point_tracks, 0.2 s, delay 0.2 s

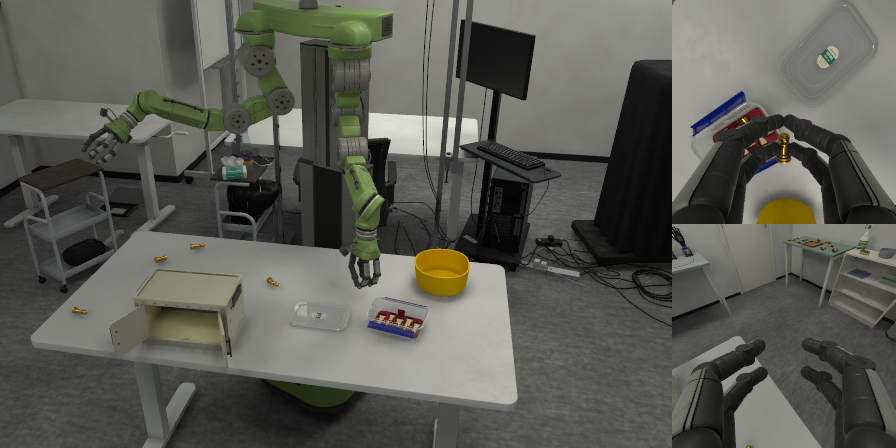R -804 -229 2007, -64 73 -24, -65 -35 67, 40, tips 18 -28 147, 18 28 146, -18 28 147, -18 -28 146. L 81 174 1820, -4 92 40, -55 -35 76, 0, tips 18 6 146, 18 -7 146, -18 -11 147, -18 12 147. Base. Camera 1130, 0 -89 -46
0: (118.1, 128.4, 2.035)
1: (95.3, 156.1, 1.986)
2: (88.4, 151.1, 2.027)
3: (0.018, -0.028, 0.147)
4: (0.018, 0.028, 0.146)
5: (-0.018, 0.028, 0.147)
6: (-0.018, -0.028, 0.146)
10: (364.5, 245.1, 1.772)
11: (360.2, 279.7, 1.827)
12: (364.1, 282.6, 1.812)
13: (0.018, 0.006, 0.146)
14: (0.018, -0.007, 0.146)
15: (-0.018, -0.011, 0.147)
16: (-0.018, 0.012, 0.147)
base: (0.000, 0.000, 0.000)

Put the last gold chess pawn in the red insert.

0: (118.2, 128.6, 2.035)
1: (95.4, 156.3, 1.986)
2: (88.4, 151.3, 2.026)
5: (-0.018, 0.028, 0.146)
10: (390.5, 260.7, 1.769)
11: (384.5, 295.9, 1.819)
12: (390.7, 297.6, 1.811)
13: (0.018, 0.004, 0.145)
14: (0.018, -0.004, 0.144)
15: (-0.018, -0.005, 0.145)
16: (-0.018, 0.006, 0.145)
